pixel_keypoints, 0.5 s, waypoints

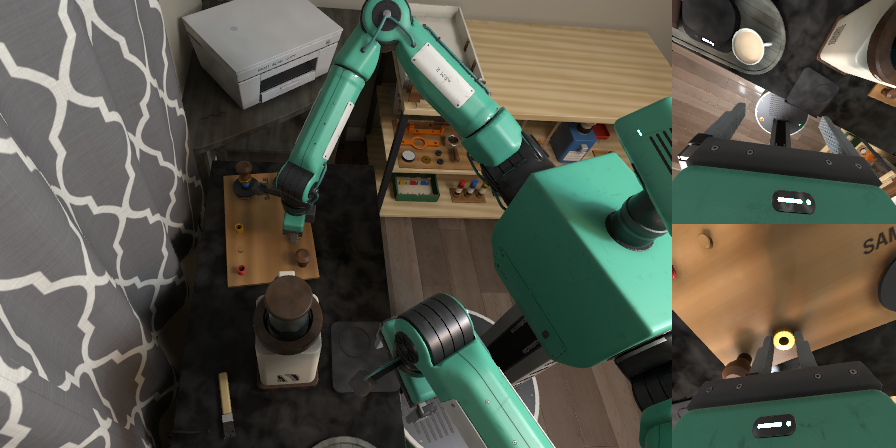R -104 22 1144, -10 54 83, 10 -83 55, 31. L 96 242 707, -9 55 83, -35 -80 49, 110. Camera 1000, 10 -55 -83

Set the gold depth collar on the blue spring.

R457417469455475473457454470 L579692500543671500578790500
